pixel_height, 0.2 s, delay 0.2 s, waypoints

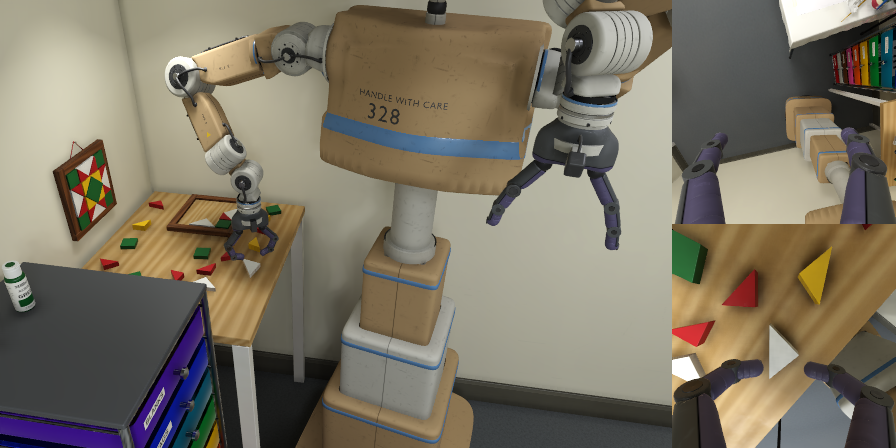R -198 804 1118, 0 100 -1, 92 0 38, 41, tips 0 -29 130, 0 28 131. L 294 360 582, 0 100 0, -93 0 36, 126, tips 0 75 146, 0 -74 147. Base. Camera 840, 1 53 85, 100 -3 0

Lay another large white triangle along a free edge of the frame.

R252258033500500500500i500500500 L551227480500500500500 B500500500
